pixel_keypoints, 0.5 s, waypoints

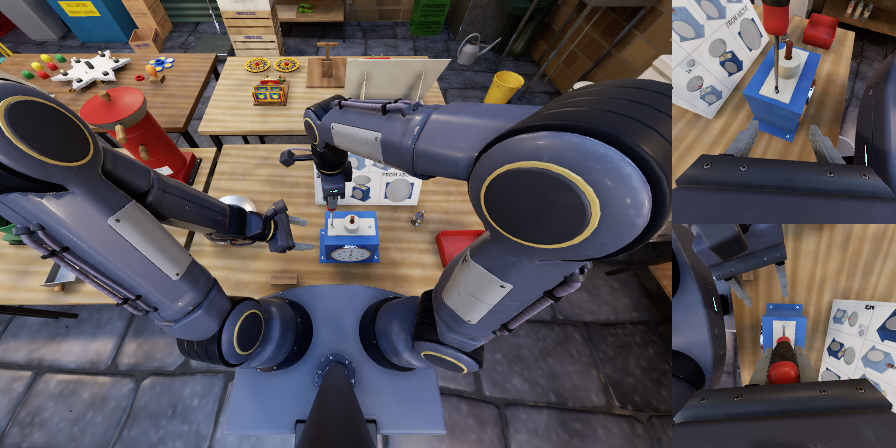R -11 -66 573, 0 47 88, -13 -88 47, 29. L -89 32 666, 67 15 73, 30 84 -45, 72. Base. Head 0 62. Camera 788, 0 -47 -88

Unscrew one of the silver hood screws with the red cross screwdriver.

R494416520496468529494459505 L434506500 B500500500 E500500
